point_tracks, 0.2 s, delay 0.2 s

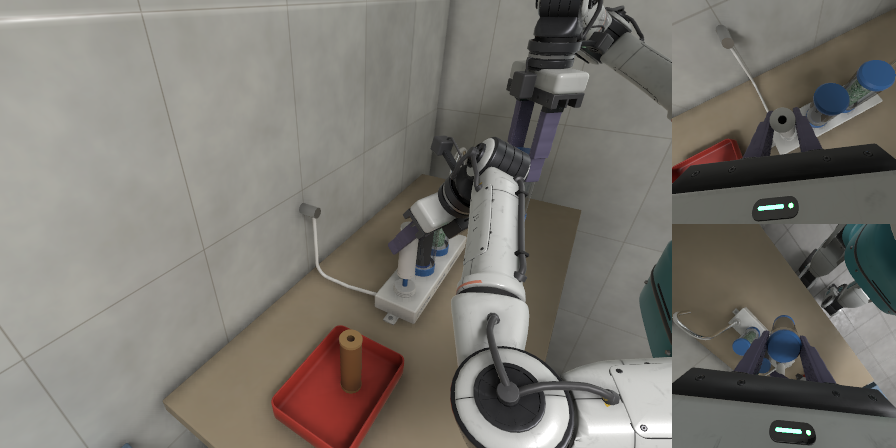R 328 -101 646, 3 85 53, 11 52 -85, 54. L 130 35 700, -32 43 84, 82 -32 48, 34. Base. Camera 549, -2 -85 -53
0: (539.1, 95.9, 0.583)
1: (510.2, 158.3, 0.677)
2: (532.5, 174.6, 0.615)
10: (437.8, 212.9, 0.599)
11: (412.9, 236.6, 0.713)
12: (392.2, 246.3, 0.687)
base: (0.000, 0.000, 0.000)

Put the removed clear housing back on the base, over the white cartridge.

0: (539.1, 95.8, 0.583)
1: (511.5, 159.1, 0.673)
2: (531.0, 173.4, 0.619)
10: (435.9, 226.4, 0.612)
11: (409.9, 248.4, 0.724)
12: (393.3, 256.5, 0.703)
